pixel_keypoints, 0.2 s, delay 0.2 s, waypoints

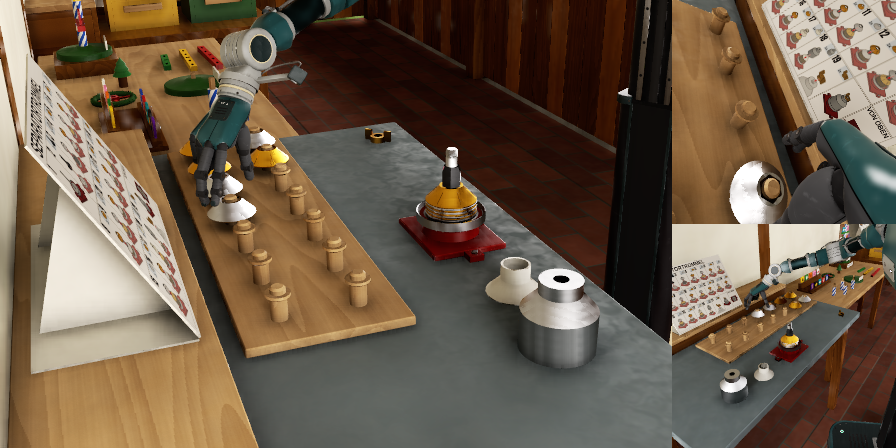R -171 -62 1429, 2 92 40, -44 37 -82, 96, tips 15 -13 123, 24 106 124, 6 106 125, -10 41 66, -21 39 60. Base. Camera 615, -4 -91 -42

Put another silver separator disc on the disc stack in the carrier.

R390364510412452508376488511t500507501i500495501m500495500r500500499l500500500 B500500500
